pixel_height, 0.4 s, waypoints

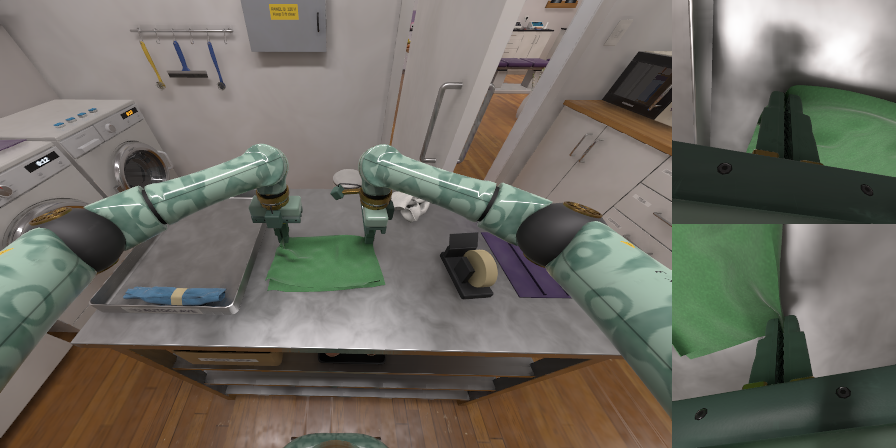R 86 440 388, 0 100 -1, 0 1 100, 3. L -137 441 389, 0 100 -3, 100 0 -1, 3. Base. Head 0 45. Camera 477, 0 71 71, 100 0 0

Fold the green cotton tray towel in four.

R366230027502500500497 L286230026501500500501 B500500500 E500500
